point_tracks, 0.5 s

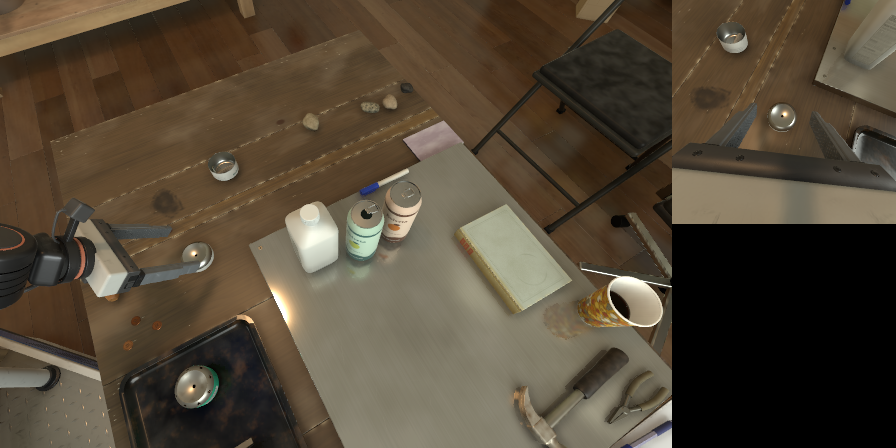R -316 49 645, 42 -1 91, 70 64 -32, 95. Camera 652, 0 -44 -90
0: (113.8, 253.5, 0.537)
1: (161.5, 229.0, 0.664)
2: (192.6, 267.6, 0.627)

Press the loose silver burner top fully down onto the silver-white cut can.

0: (114.4, 254.9, 0.537)
1: (162.0, 230.5, 0.664)
2: (193.0, 269.2, 0.627)
